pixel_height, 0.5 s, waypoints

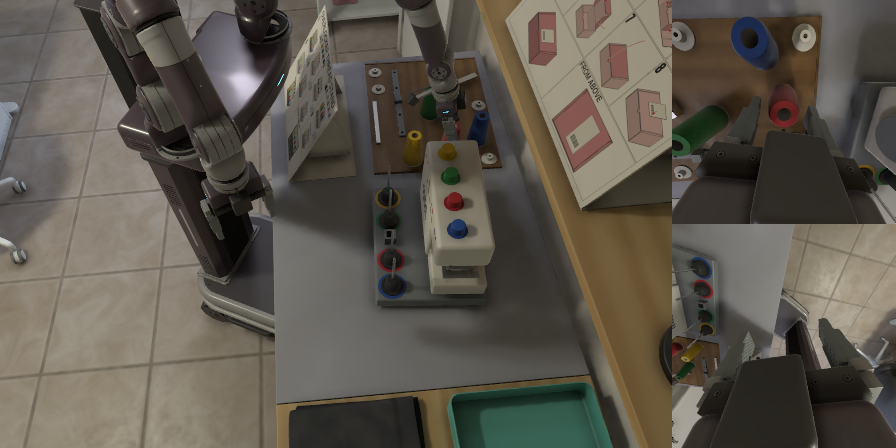R -213 849 578, 0 100 0, -89 0 -46, 94. L 267 1126 1053, 25 97 -4, -18 0 -98, 63. Base. Camera 1226, -4 83 55, 100 5 0

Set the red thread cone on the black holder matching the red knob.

R243218377 L451130086500500500500 B500500500
